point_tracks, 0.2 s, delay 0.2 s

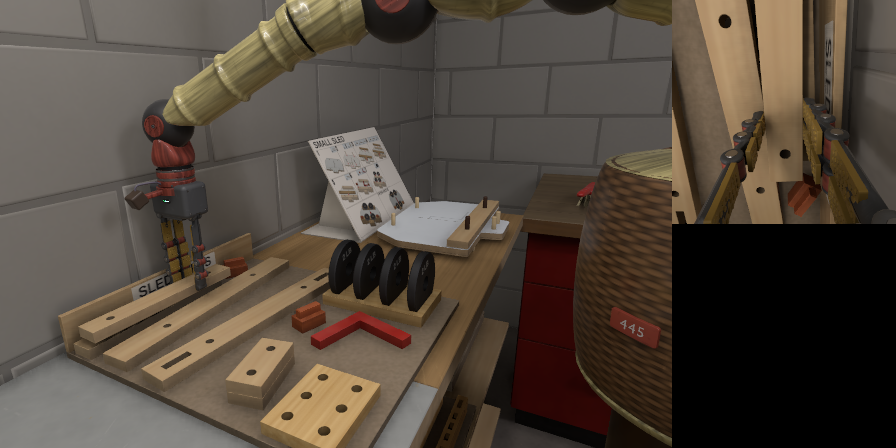R -272 97 811, 3 96 29, -85 -13 51, 39. Base. Camera 390, -3 -96 -29
0: (180.5, 213.3, 0.775)
1: (200.3, 278.1, 0.796)
2: (178.8, 272.1, 0.826)
base: (0.000, 0.000, 0.000)

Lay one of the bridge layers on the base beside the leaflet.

0: (214.0, 185.7, 0.800)
1: (225.1, 247.7, 0.830)
2: (217.2, 246.0, 0.841)
